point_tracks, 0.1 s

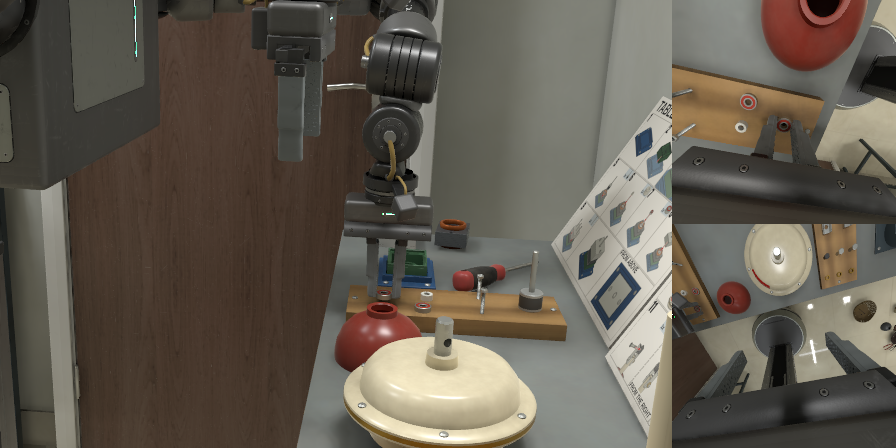R -33 -83 801, -4 96 29, -11 28 -95, 110. L 64 83 1131, -4 96 29, -100 -6 6, 20. Base. Camera 444, 4 -96 -29
0: (303.4, 0.3, 0.766)
1: (309.4, 121.7, 0.863)
2: (288.7, 147.2, 0.739)
10: (388.5, 197.8, 1.097)
11: (368.1, 285.0, 1.132)
12: (398.8, 287.0, 1.130)
base: (0.000, 0.000, 0.000)

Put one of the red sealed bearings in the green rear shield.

0: (303.2, 0.3, 0.767)
1: (309.2, 121.7, 0.863)
2: (288.5, 147.2, 0.739)
10: (388.4, 201.7, 1.098)
11: (375.6, 289.2, 1.133)
12: (391.1, 290.2, 1.132)
